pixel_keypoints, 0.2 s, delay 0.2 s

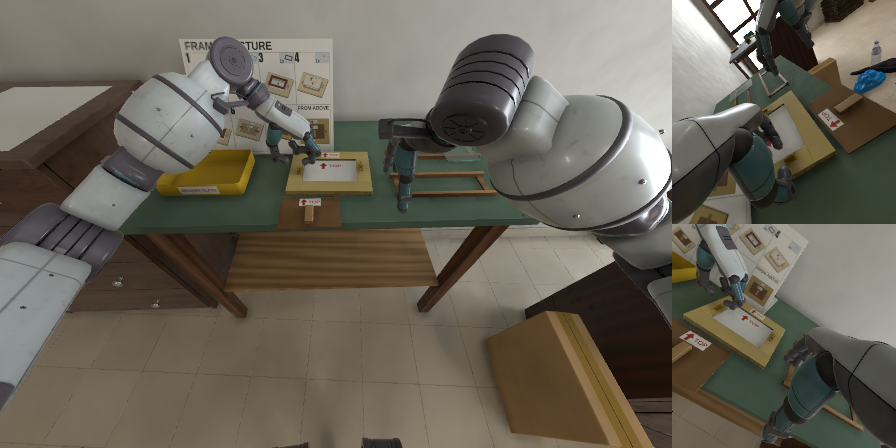R 134 -90 496, -1 64 77, -3 -77 64, 110, tips 21 -7 154, 30 123 155, 6 123 154. L -112 -169 625, -2 63 78, -100 -2 -1, 18, tips 24 -31 133, 25 -86 135, 9 -54 93. Base. Camera 415, 0 -64 -77

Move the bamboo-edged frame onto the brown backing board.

R573361501566467505554412497t500500500i500500500m500500500 L451344538452405534469405530t500506500i499494500m500500500 B500500500
